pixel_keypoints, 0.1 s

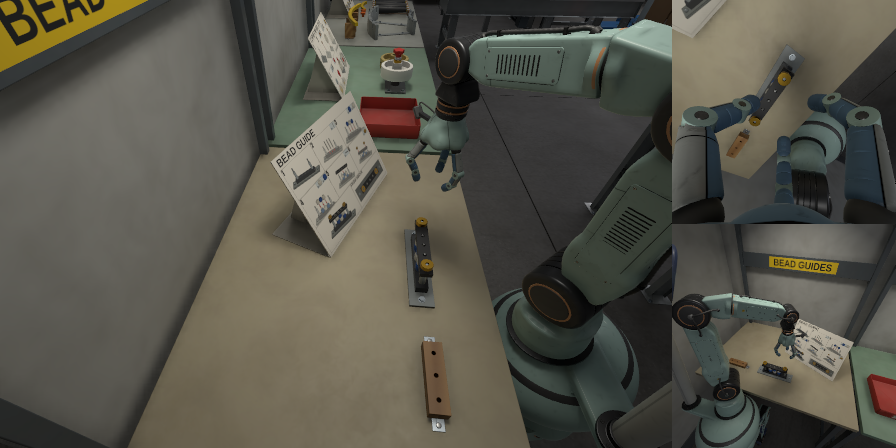R 222 -109 751, 0 70 71, 100 1 -2, 60, tips 0 -38 146, 33 19 147, -33 19 146. Base. Camera 703, -1 -70 -71

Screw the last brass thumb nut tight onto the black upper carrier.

R610350493578423493616423493t500500500i500500500m499500500 B500500500
